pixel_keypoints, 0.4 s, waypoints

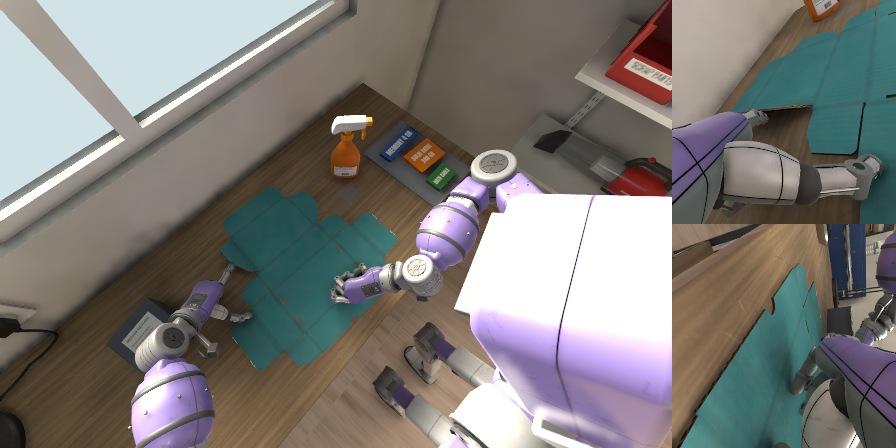R 23 142 784, -43 -19 88, -79 56 -27, 30, tips 13 15 107, 16 78 107, 6 43 74, -10 40 66. L -284 197 769, 4 34 94, -11 94 -33, 58, tips 90 -19 98, 26 -143 98, 5 -40 64, -10 -38 59. Base. Camera 1577, 1 -40 -92

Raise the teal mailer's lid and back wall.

R531607515516571515499590513t509500500i500499502m500500499r500500499 L374592496386622500398581494t507495494i503498496m500500500r500500501 B500500500
